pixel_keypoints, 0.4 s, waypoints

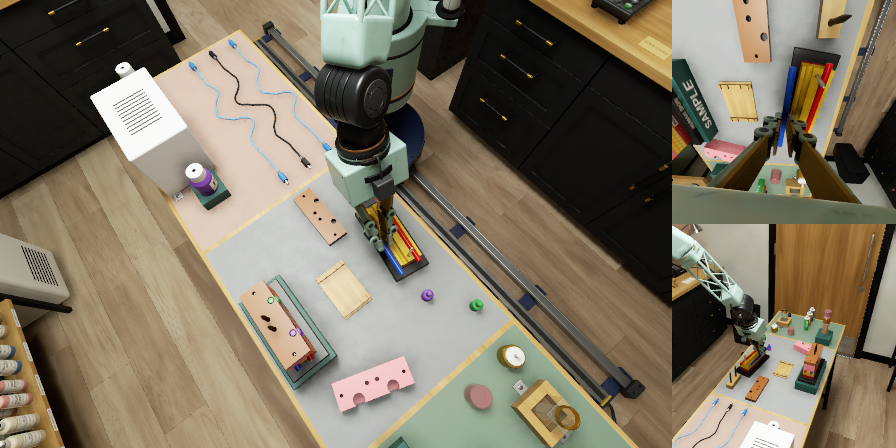R 99 30 749, 22 65 73, 87 -47 15, 10. Base. Camera 815, -6 -37 -93

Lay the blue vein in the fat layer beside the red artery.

R546448512548509514556503511 B500500500
